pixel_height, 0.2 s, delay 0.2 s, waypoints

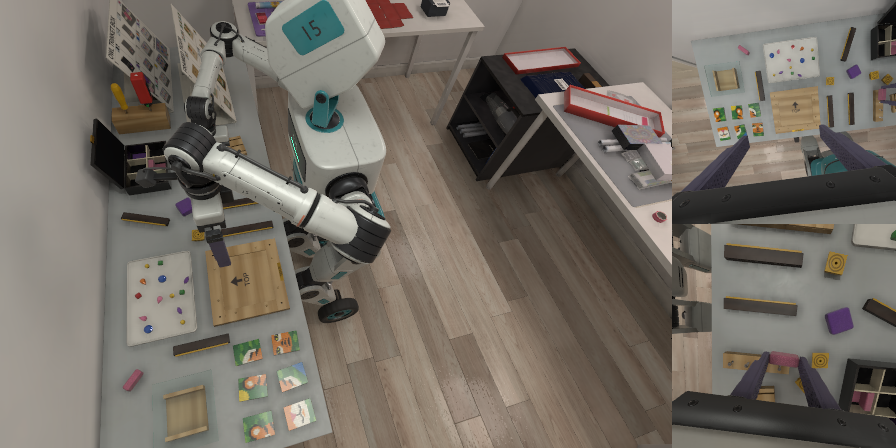R -311 1016 819, 1 100 0, -98 1 -22, 54. L -176 696 384, 0 100 0, -28 0 96, 128. Base. Camera 1121, 9 85 52, 99 -10 0

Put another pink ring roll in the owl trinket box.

R186159105500577501493 L218232426 B499500500
